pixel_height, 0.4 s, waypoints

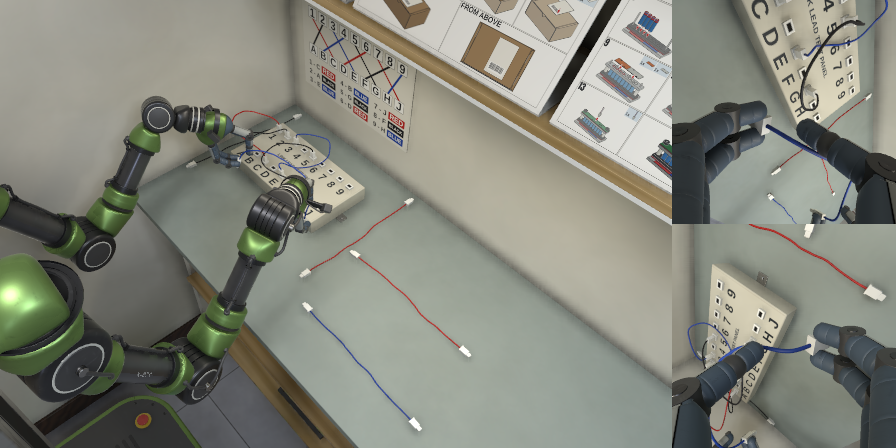R -71 1034 933, 16 87 47, -28 50 -82, 38, tips 0 -25 144, 12 31 146, -12 29 146. L -234 1037 1117, 49 86 10, 85 -50 17, 24, tips 0 19 141, 12 -22 144, -12 -22 144. Base. Camera 1218, 0 76 65, 100 0 0

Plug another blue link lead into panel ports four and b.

R305208185500500500493t500496502i500495501m500499501 L242154183500500500518t500513505i500491504m500492504 B500500500
